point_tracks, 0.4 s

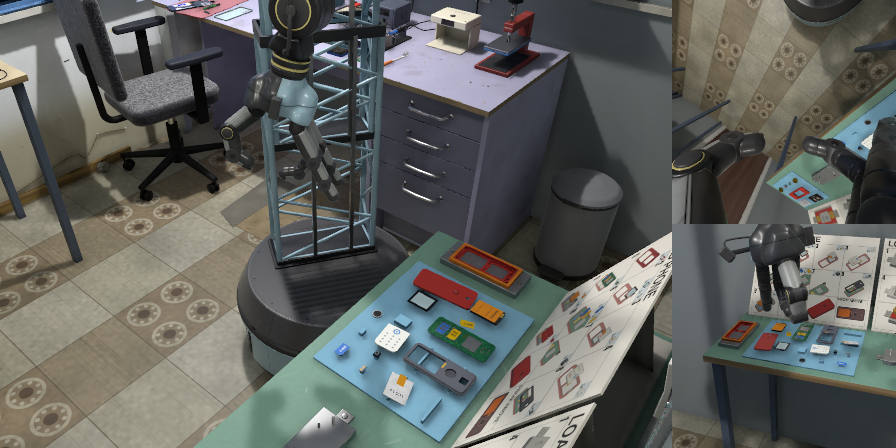R -120 -90 1024, -25 83 50, 96 28 2, 44, tips 0 -35 158, 30 121 160, 0 32 160, -30 121 160. Camera 798, 0 -79 -61
0: (279.5, 104.9, 0.964)
1: (246.7, 164.9, 1.023)
2: (282.8, 175.5, 1.024)
3: (0.000, -0.035, 0.158)
4: (0.030, 0.121, 0.160)
5: (0.000, 0.032, 0.160)
6: (-0.030, 0.121, 0.160)

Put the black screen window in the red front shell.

0: (283.4, 109.2, 0.970)
1: (262.2, 170.8, 1.040)
2: (295.3, 180.8, 1.022)
4: (0.030, 0.125, 0.156)
5: (0.000, 0.033, 0.160)
6: (-0.030, 0.125, 0.156)
